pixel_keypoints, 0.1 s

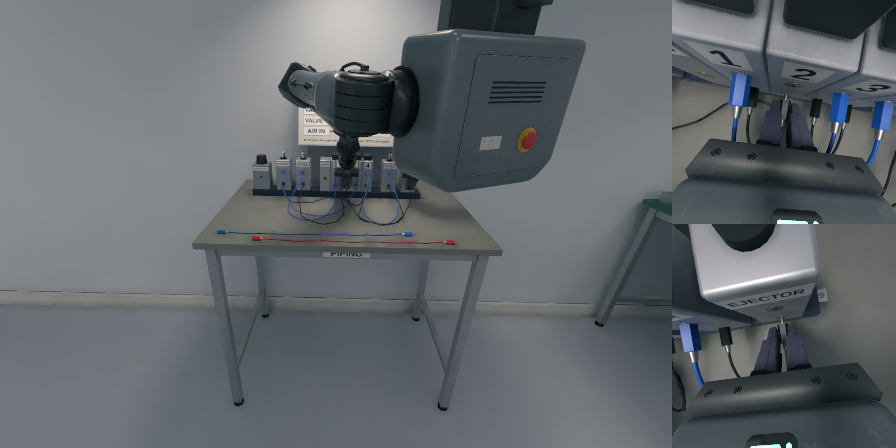R 312 -161 1338, -1 56 83, 100 2 0, 13. L 43 -167 1338, -1 57 82, 100 2 0, 13. Base. Camera 504, 2 -90 -44

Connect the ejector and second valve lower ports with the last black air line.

R578411503569441503574441503 L510409503511440503507440503 B500500500
